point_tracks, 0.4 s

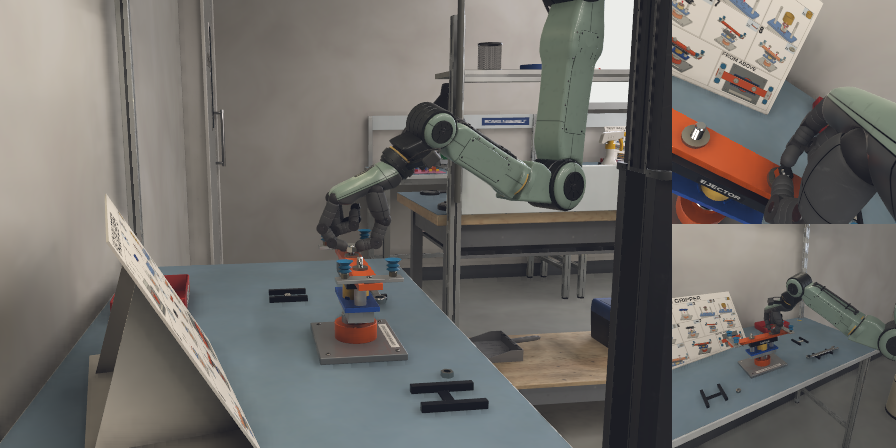R 24 49 1151, -9 99 11, -100 -8 -5, 4, tips 22 39 128, 24 70 131, 8 54 75, -13 51 67. Base. Camera 389, -1 -99 -17
0: (355.0, 182.2, 1.138)
1: (355.5, 251.6, 1.152)
2: (341.7, 250.5, 1.151)
3: (0.022, 0.039, 0.128)
4: (0.024, 0.070, 0.131)
5: (0.008, 0.054, 0.075)
6: (-0.013, 0.051, 0.067)
base: (0.000, 0.000, 0.000)

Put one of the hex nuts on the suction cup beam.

0: (355.6, 182.8, 1.137)
1: (356.3, 252.3, 1.152)
2: (341.7, 250.7, 1.154)
3: (0.022, 0.038, 0.128)
4: (0.024, 0.071, 0.131)
5: (0.008, 0.054, 0.076)
